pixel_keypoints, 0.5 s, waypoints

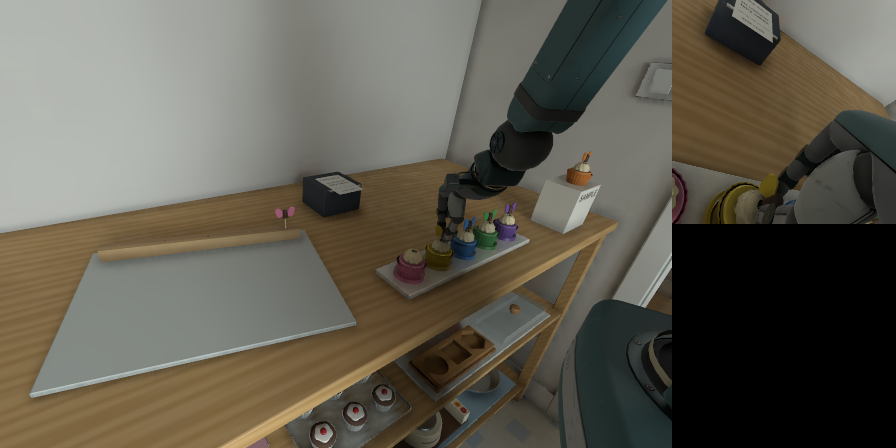R 216 16 665, -7 88 47, -11 -47 87, 1, tips 15 35 124, 16 57 125, 7 45 63. Base. Camera 1213, 7 -88 -47

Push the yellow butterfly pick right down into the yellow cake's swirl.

R622425500611516495604505505t500494500i500506500m500500500 B500500500
